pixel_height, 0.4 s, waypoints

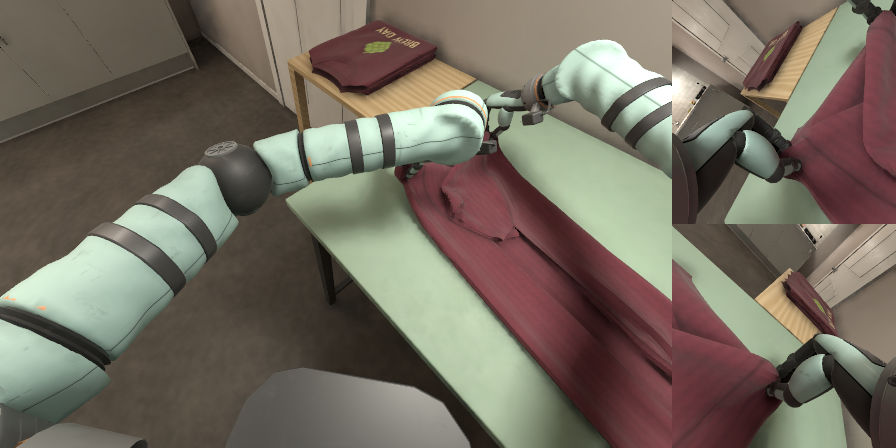R 317 413 488, 0 100 0, -48 0 88, 2, tips 13 22 104, 18 36 103, 4 37 105. L 129 413 387, -1 100 0, 25 0 -97, 0, tips 13 -23 104, 17 -36 103, 4 -36 104. Base. Camera 476, -3 85 53, 100 3 0

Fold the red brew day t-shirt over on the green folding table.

R496125093500500500498t503531487i497483489m501491494 L413162094500501500499t503470487i497518488m501508494 B500500500
